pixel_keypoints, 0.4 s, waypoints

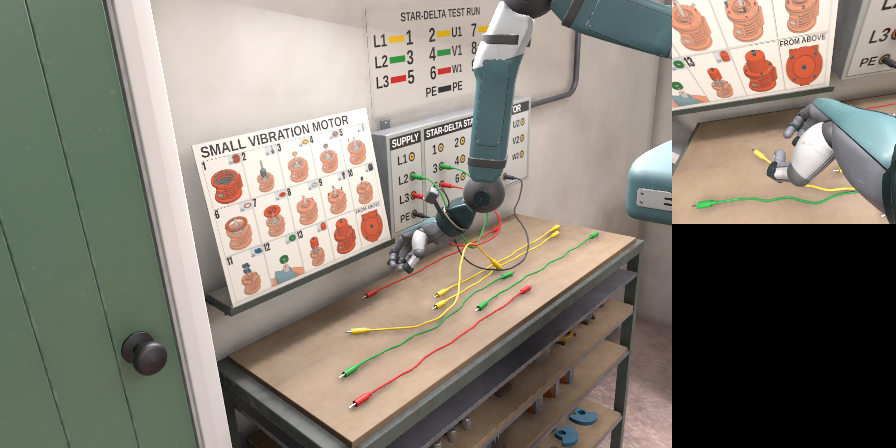R 119 97 1118, -54 83 -10, -30 -8 95, 12, tips 17 28 107, 17 67 108, 6 43 74. Camera 1472, -9 -94 -33

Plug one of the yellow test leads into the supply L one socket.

R559579505531657509524649501t500500500i500500500m500500500
